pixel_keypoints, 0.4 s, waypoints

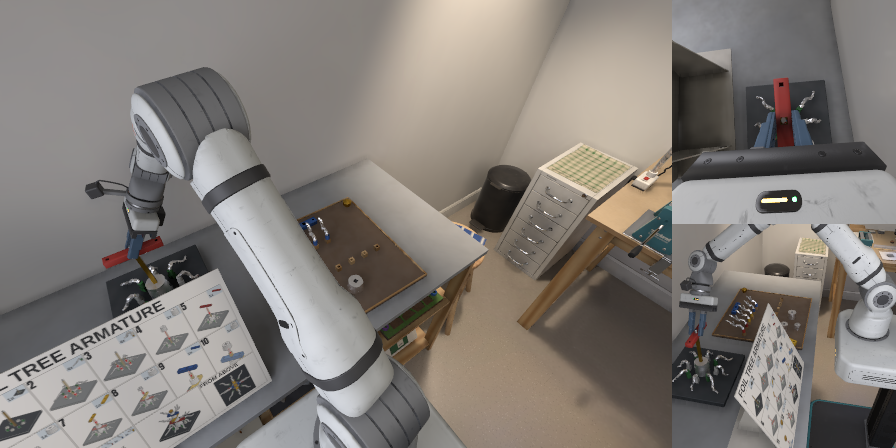R -467 57 742, -44 80 40, -55 -59 58, 22. Base. Camera 781, 0 -69 -72

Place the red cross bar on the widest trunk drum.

R322511581314576580311561573 B500500499
